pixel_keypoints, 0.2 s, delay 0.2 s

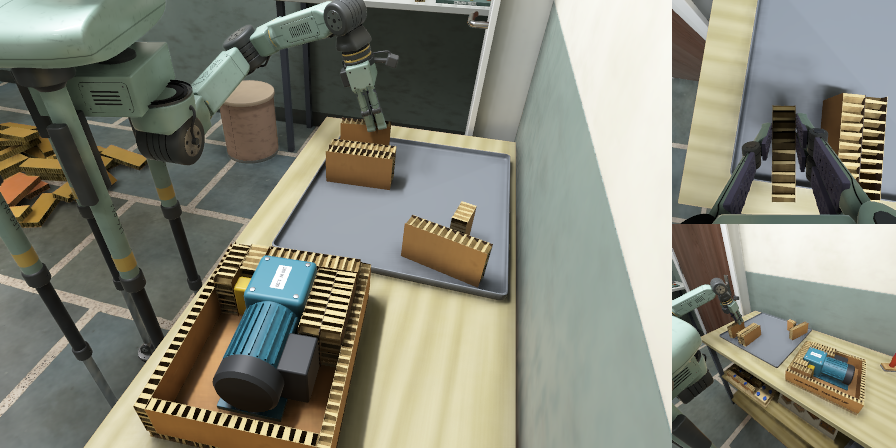R 97 -251 1073, 32 76 57, -16 63 -76, 28. Base. Camera 1490, 0 -78 -63

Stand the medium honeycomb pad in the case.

R526227425542301427537313433
